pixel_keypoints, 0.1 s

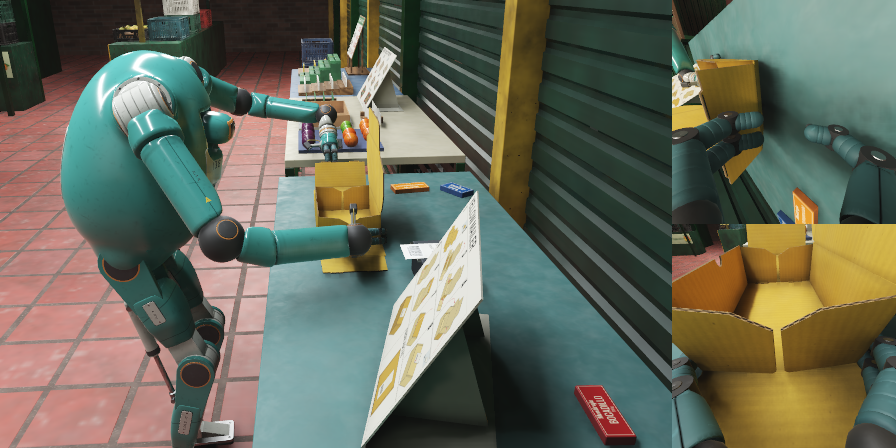R 39 34 1555, -2 0 100, 100 -5 2, 126, tips 0 -94 132, 12 86 137, -12 84 139. L -11 -154 1897, 9 89 -44, 1 44 90, 40, tips 0 29 129, 12 -28 131, -12 -28 131. Base. Camera 1410, -1 -93 -37

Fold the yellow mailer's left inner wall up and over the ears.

R516520500486520500542516500t500523512i500494503m500467510 L492379495496433493495421497i500500500m500500500
